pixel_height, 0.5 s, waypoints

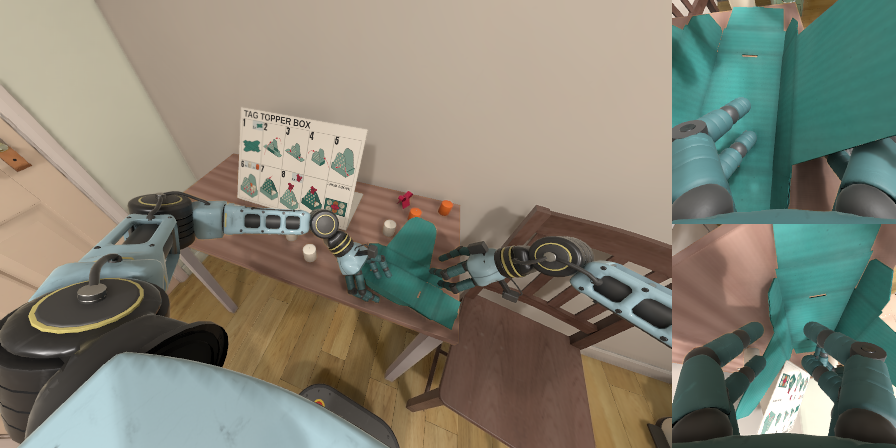R 267 491 287, -49 80 34, -67 -9 -74, 35, tips 19 -26 131, 19 26 131, -19 26 131, -19 -26 131. L 105 541 273, 63 69 -37, -52 2 -85, 60, tips 19 38 131, 19 -38 131, -19 -36 131, -19 38 131. Base. Head 27 48. Camera 569, 0 74 67, 100 0 0

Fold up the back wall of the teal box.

R446289077476539514483t500509500i500491500m500491500r500507500 L375285021498500501500t500500500i500500500m500482500r500500500 B500500500
